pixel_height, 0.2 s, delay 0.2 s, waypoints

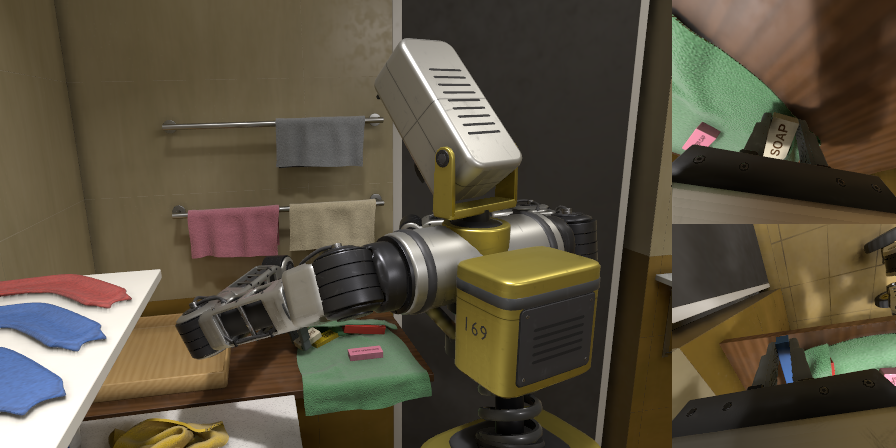R 168 499 1228, -8 98 16, 17 17 -97, 17. L -104 542 1076, 19 97 18, -67 0 74, 35. Base. Camera 571, -1 23 97, 100 3 0

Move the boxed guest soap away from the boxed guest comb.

R402297072499500500494 L301339043496511505494 B500500500
